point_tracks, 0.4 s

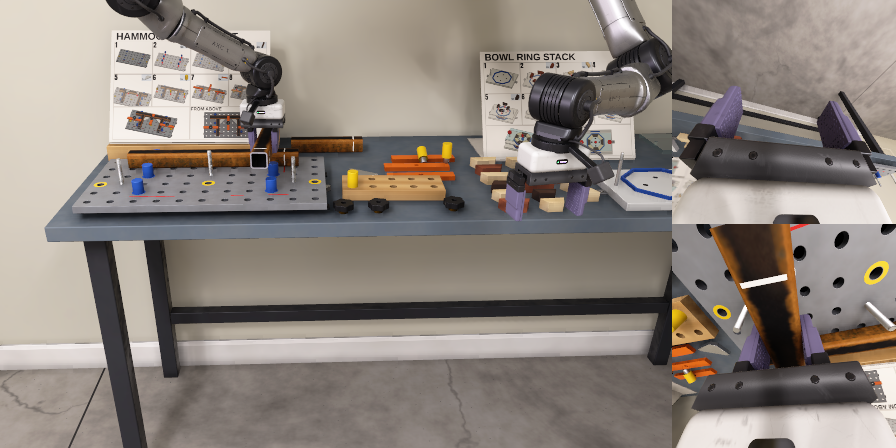R -164 -180 1451, 0 90 44, -100 -1 3, 38. L 333 -27 1007, 0 90 44, -98 9 -18, 94. Base. Camera 593, 0 -90 -44
0: (260.9, 93.2, 1.399)
1: (276.1, 145.0, 1.450)
2: (251.0, 144.7, 1.452)
10: (555.4, 133.8, 0.954)
11: (510.6, 209.0, 0.996)
12: (576.3, 203.3, 1.017)
base: (0.000, 0.000, 0.000)

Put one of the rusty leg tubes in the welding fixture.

0: (251.0, 104.2, 1.390)
1: (264.6, 155.6, 1.444)
2: (243.6, 155.9, 1.442)
10: (555.4, 133.8, 0.955)
11: (510.6, 209.0, 0.996)
12: (576.3, 203.2, 1.017)
